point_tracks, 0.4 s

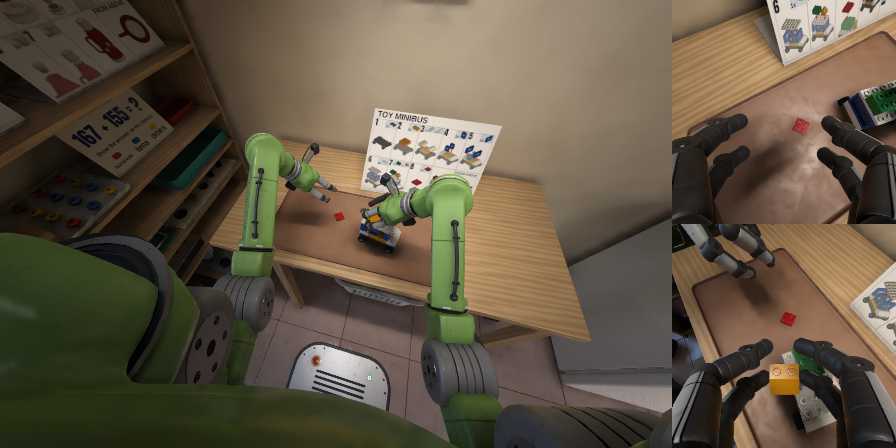R 103 -33 659, -45 7 89, 71 -59 40, 19, tips 19 -18 146, 18 18 147, -18 22 148, -18 -22 148. L -49 -120 717, 42 13 90, 69 60 -41, 72, tips 18 44 147, 18 -44 147, -18 -44 146, -18 44 147. Base. Head 15 56. Camera 697, 0 -56 -83
0: (399.4, 206.0, 0.552)
1: (366.1, 215.4, 0.651)
2: (374.7, 207.8, 0.667)
3: (0.019, -0.018, 0.146)
4: (0.018, 0.018, 0.147)
5: (-0.018, 0.022, 0.148)
6: (-0.018, -0.022, 0.148)
10: (298.2, 172.6, 0.609)
11: (329.5, 193.1, 0.698)
12: (310.2, 177.7, 0.735)
13: (0.018, 0.044, 0.147)
14: (0.018, -0.044, 0.147)
15: (-0.018, -0.044, 0.146)
16: (-0.018, 0.044, 0.147)
base: (0.000, 0.000, 0.000)
head: (0.266, 0.970)

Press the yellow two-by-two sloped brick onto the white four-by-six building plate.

0: (418.4, 197.7, 0.568)
1: (381.0, 213.4, 0.656)
2: (386.5, 204.0, 0.676)
4: (0.018, 0.019, 0.147)
5: (-0.018, 0.014, 0.146)
6: (-0.018, -0.015, 0.146)
10: (298.2, 172.7, 0.609)
11: (329.5, 193.2, 0.698)
12: (310.2, 177.7, 0.735)
